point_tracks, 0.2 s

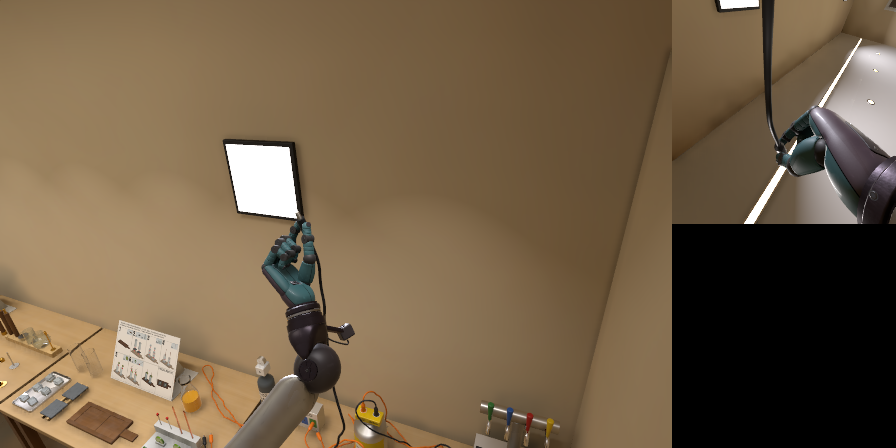R -59 8 740, 24 -97 -6, -77 -22 60, 1, tips 10 36 124, 17 59 126, 7 45 63, -10 44 55, -22 42 50. Base. Camera 2353, -8 -90 -44
0: (286.3, 292.2, 0.747)
1: (306.2, 228.7, 0.734)
2: (297.7, 226.0, 0.747)
3: (0.010, 0.036, 0.124)
4: (0.017, 0.059, 0.126)
5: (0.007, 0.045, 0.063)
6: (-0.010, 0.044, 0.055)
7: (-0.022, 0.042, 0.050)
base: (0.000, 0.000, 0.000)

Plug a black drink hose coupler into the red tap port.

0: (287.9, 303.4, 0.757)
1: (307.4, 240.9, 0.744)
2: (299.4, 238.1, 0.756)
3: (0.020, 0.067, 0.110)
4: (0.021, 0.028, 0.111)
